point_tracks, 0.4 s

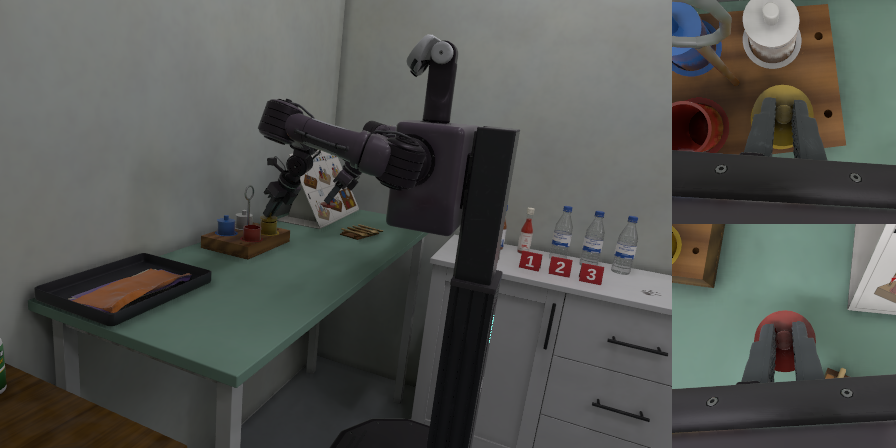R -26 -87 1736, -60 74 31, 21 -22 95, 14. L -216 -38 1606, -51 70 51, 58 -15 80, 14. Base. Camera 489, 8 -96 -25
0: (348.5, 171.8, 1.699)
1: (326.5, 199.0, 1.720)
2: (328.8, 197.3, 1.752)
10: (285.5, 184.0, 1.545)
11: (272.0, 210.5, 1.619)
12: (264.8, 211.9, 1.592)
base: (0.000, 0.000, 0.000)

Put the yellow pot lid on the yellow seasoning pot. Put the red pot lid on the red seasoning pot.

0: (348.5, 171.7, 1.699)
1: (327.0, 198.7, 1.727)
2: (328.3, 197.6, 1.746)
10: (285.6, 185.5, 1.546)
11: (270.6, 212.2, 1.614)
12: (266.4, 213.1, 1.598)
